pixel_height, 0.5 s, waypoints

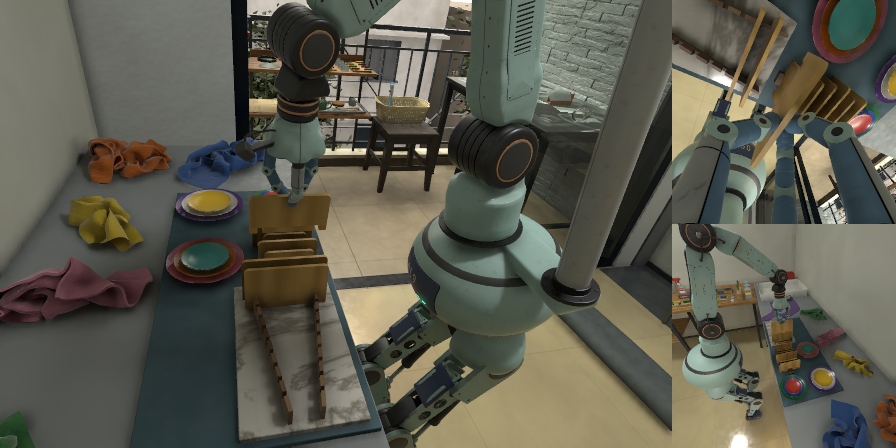R -45 332 610, -4 99 17, -23 -17 96, 2, tips 0 -12 146, 6 4 144, -5 4 145. Base. Camera 548, 5 53 85, 100 -9 0

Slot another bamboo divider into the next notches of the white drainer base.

R291247181511500502500t500515491i484490489m515488489 B500500500
